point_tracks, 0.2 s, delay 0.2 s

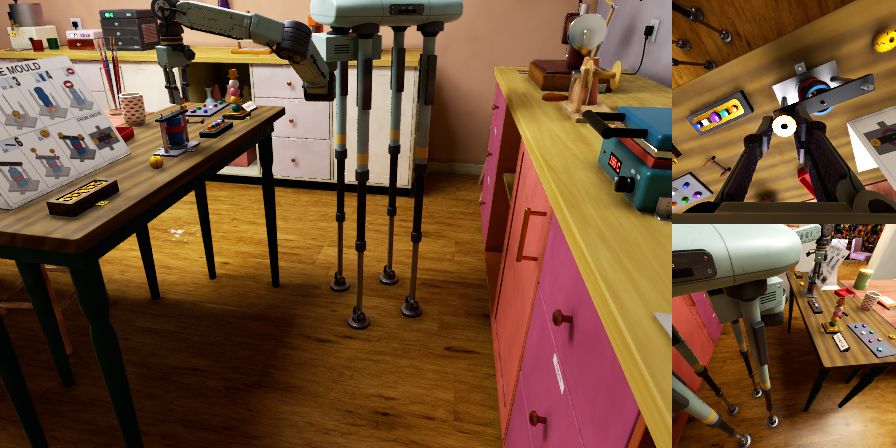R -472 -385 1430, 1 90 44, -59 36 -72, 26. Base. Camera 1285, -1 -90 -43
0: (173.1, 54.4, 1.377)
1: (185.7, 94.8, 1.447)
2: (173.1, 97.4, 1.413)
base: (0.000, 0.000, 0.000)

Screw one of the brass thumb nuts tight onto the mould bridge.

0: (173.5, 58.0, 1.381)
1: (182.6, 98.9, 1.442)
2: (177.1, 100.1, 1.427)
